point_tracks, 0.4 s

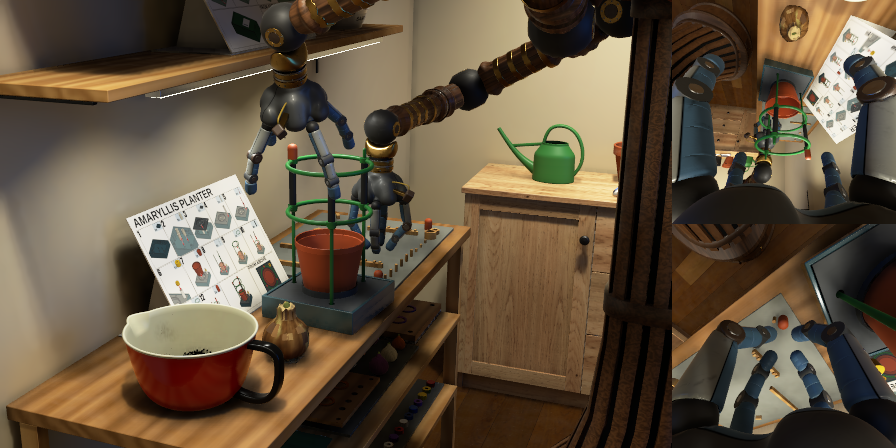R 101 45 2149, -2 95 31, -98 -7 18, 36, tips 0 -27 179, 28 0 179, 0 28 179, -28 0 179. L -66 -114 1688, 7 77 64, -82 41 -40, 195, tips 0 110 179, 110 0 179, 0 -110 179, -110 0 179. Base. Camera 775, 0 -96 -29
0: (378.8, 193.8, 2.112)
1: (388.8, 242.7, 2.144)
2: (365.8, 241.0, 2.154)
3: (0.000, -0.027, 0.179)
4: (0.028, 0.000, 0.179)
5: (0.000, 0.028, 0.179)
6: (-0.028, 0.000, 0.179)
10: (293.5, 108.1, 1.612)
11: (251.0, 184.7, 1.645)
12: (346.6, 141.0, 1.731)
13: (0.000, 0.110, 0.179)
14: (0.110, 0.000, 0.179)
15: (0.000, -0.110, 0.179)
16: (-0.110, 0.000, 0.179)
base: (0.000, 0.000, 0.000)

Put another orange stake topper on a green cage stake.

0: (378.6, 208.2, 2.125)
1: (388.9, 257.0, 2.154)
2: (366.2, 255.2, 2.165)
5: (0.000, 0.028, 0.178)
6: (-0.028, 0.000, 0.178)
10: (293.4, 108.3, 1.612)
11: (251.1, 185.0, 1.645)
12: (346.6, 141.0, 1.731)
13: (0.000, 0.109, 0.179)
15: (0.000, -0.109, 0.179)
